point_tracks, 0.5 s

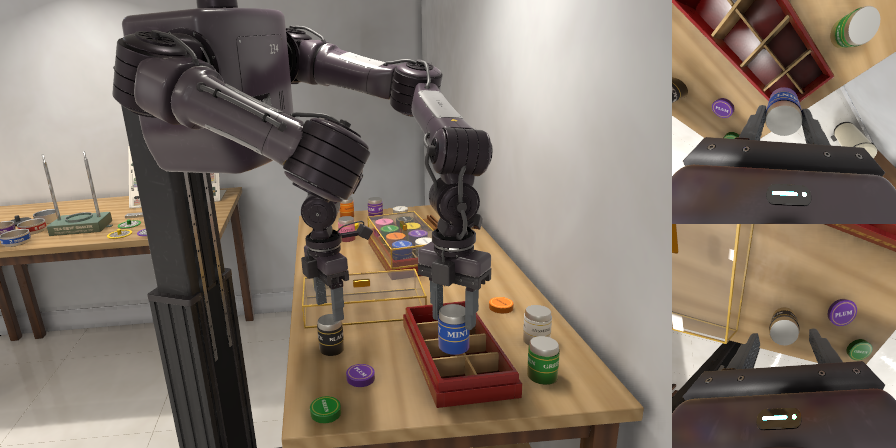R -13 166 1078, 7 94 33, 42 27 -86, 72. L 201 157 909, 7 94 33, 76 16 -63, 50. Base. Camera 613, -7 -94 -33
0: (323.6, 250.2, 1.039)
1: (319.5, 296.3, 1.118)
2: (338.2, 314.6, 1.039)
10: (452.8, 249.9, 0.870)
11: (472.0, 320.8, 0.887)
12: (434.8, 309.7, 0.931)
base: (0.000, 0.000, 0.000)

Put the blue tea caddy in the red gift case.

0: (323.6, 262.1, 1.044)
1: (319.0, 307.2, 1.123)
2: (338.4, 326.1, 1.045)
10: (453.3, 287.2, 0.890)
11: (469.5, 354.8, 0.911)
12: (438.0, 344.2, 0.948)
base: (0.000, 0.000, -0.001)
